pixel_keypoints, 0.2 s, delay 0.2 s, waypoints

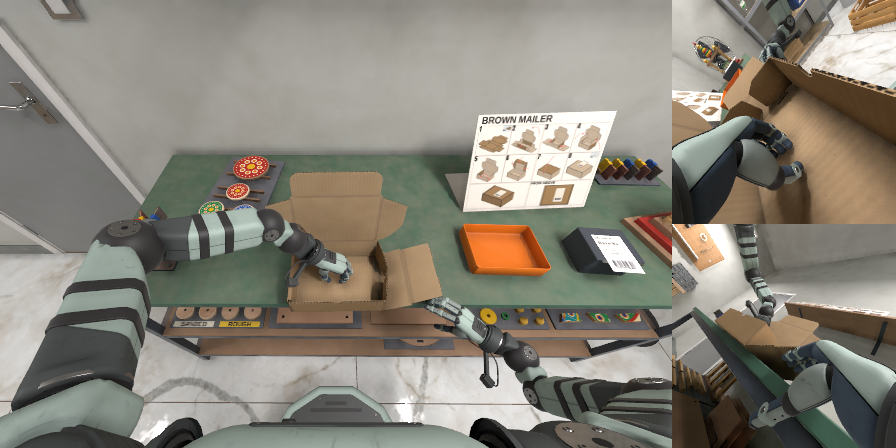R 254 240 674, -73 -2 69, -43 -77 -47, 77, tips 12 -5 105, 18 85 106, 4 84 105, -10 85 102. L -4 152 716, 0 63 78, -100 0 -1, 22, tips 14 -24 103, 18 -57 104, 4 -61 104, -11 -64 103. Base. Head 0 52. Camera 1472, 0 -62 -79

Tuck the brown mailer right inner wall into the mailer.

R644647465588646433588600456t500500500i500500500m500500500r500500500 L496552519486585515504586517t499508502i500495502m500497501 B500500500 E500499
